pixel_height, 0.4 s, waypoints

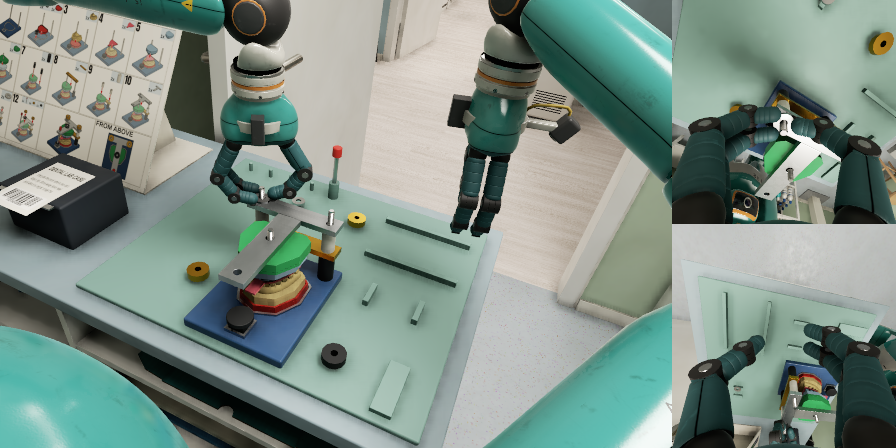R 183 308 464, 1 100 0, -18 0 -98, 43, tips 0 -30 145, 12 30 147, -12 30 147. L -67 355 522, 2 100 1, 100 -2 8, 10, tips 0 16 129, 12 -11 130, -12 -13 130. Base. Camera 467, 5 60 80, 100 -8 0

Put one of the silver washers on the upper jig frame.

R466207159500500500479t500511500i500490500m500490500 L261198112500500500509t500505500i500495500m500495500 B500500500
